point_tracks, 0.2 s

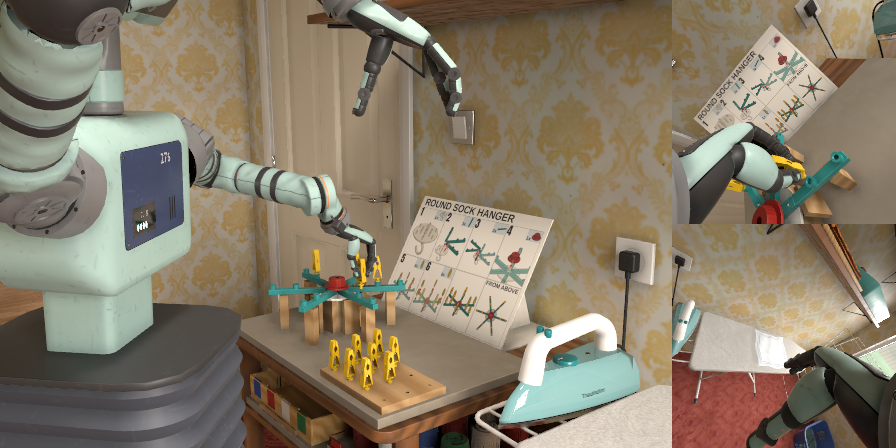R 74 -127 749, 3 98 20, 98 1 -20, 81, tips 13 -10 103, 18 89 104, 3 90 105. L 54 103 1474, 3 98 20, -84 14 -53, 7, tips 14 -30 105, 18 -50 105, 3 -49 104. Base. Camera 567, -3 -98 -20
0: (402.7, -10.9, 0.725)
1: (357.9, 106.4, 0.759)
2: (450.9, 104.3, 0.739)
3: (0.013, -0.010, 0.103)
4: (0.018, 0.089, 0.104)
5: (0.003, 0.090, 0.105)
10: (359.3, 215.9, 1.450)
11: (355.4, 272.3, 1.467)
12: (365.6, 270.2, 1.481)
13: (0.014, -0.030, 0.105)
14: (0.018, -0.050, 0.105)
15: (0.003, -0.049, 0.104)
base: (0.000, 0.000, 0.000)

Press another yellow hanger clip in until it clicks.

0: (402.8, -10.8, 0.725)
1: (358.1, 106.5, 0.759)
2: (451.1, 104.4, 0.739)
10: (358.6, 215.9, 1.450)
11: (356.1, 272.1, 1.468)
12: (363.6, 270.5, 1.479)
13: (0.015, -0.047, 0.098)
14: (0.017, -0.040, 0.101)
15: (0.003, -0.043, 0.101)
